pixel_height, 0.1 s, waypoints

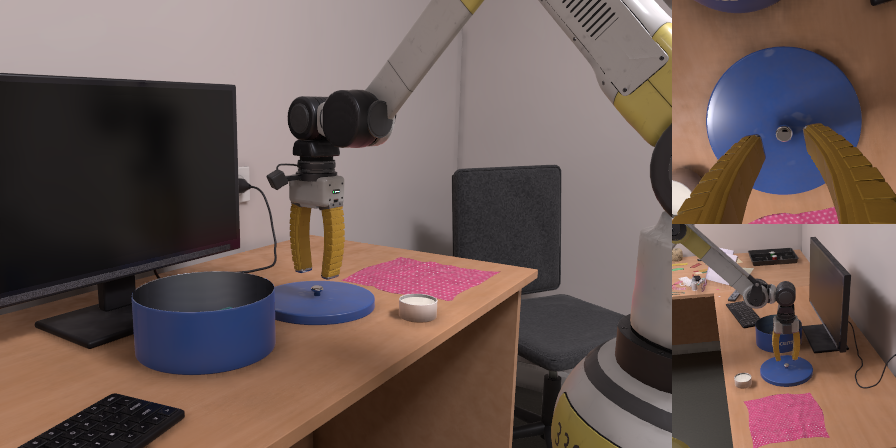R -33 271 1000, 0 100 0, -75 0 66, 42. Camera 332, 0 18 98, 100 0 0

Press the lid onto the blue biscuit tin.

R316272059500500500499
